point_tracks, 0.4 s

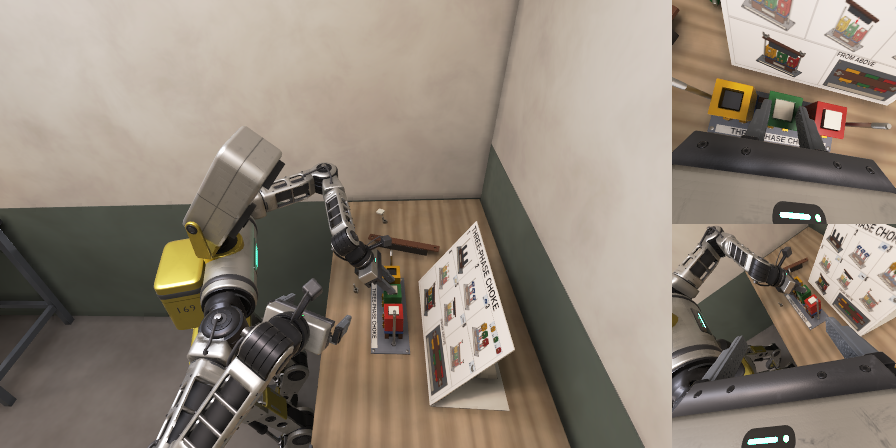R -35 167 743, 30 -5 95, 92 29 -28, 110. L 159 177 1125, 65 62 45, -7 63 -77, 35. Base. Camera 988, -8 -77 -63
0: (291.2, 329.1, 0.629)
1: (287.1, 297.9, 0.761)
2: (347.8, 321.7, 0.725)
10: (364.2, 259.9, 1.072)
11: (389.7, 290.8, 1.104)
12: (389.0, 276.5, 1.147)
base: (0.000, 0.000, 0.000)

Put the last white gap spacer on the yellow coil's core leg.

0: (290.9, 329.0, 0.629)
1: (287.0, 297.8, 0.761)
2: (347.6, 321.7, 0.725)
10: (352.4, 243.9, 1.120)
11: (379.1, 272.6, 1.154)
12: (375.1, 256.6, 1.209)
